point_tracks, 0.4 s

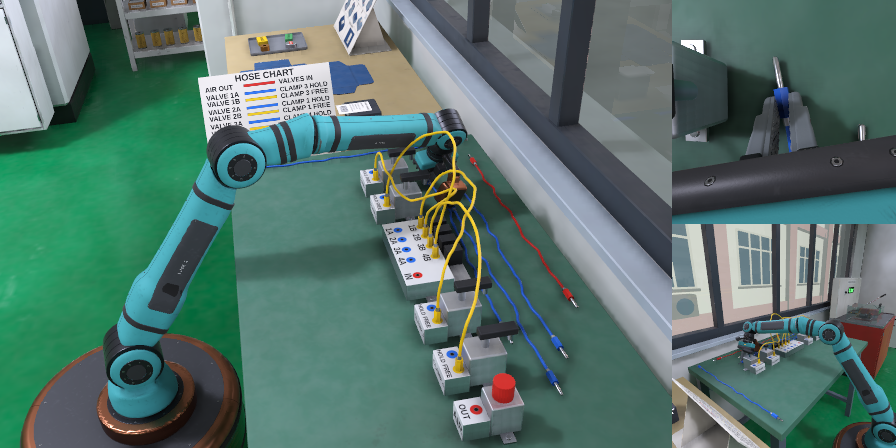R 260 -127 1935, -11 52 85, 92 -26 28, 11. Base. Camera 1001, -7 -83 -55
0: (436.9, 152.6, 1.833)
1: (422.0, 179.5, 1.931)
2: (431.8, 176.8, 1.940)
base: (0.000, 0.000, 0.000)

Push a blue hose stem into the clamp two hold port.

0: (434.3, 124.2, 1.804)
1: (423.9, 155.6, 1.898)
2: (430.1, 153.5, 1.904)
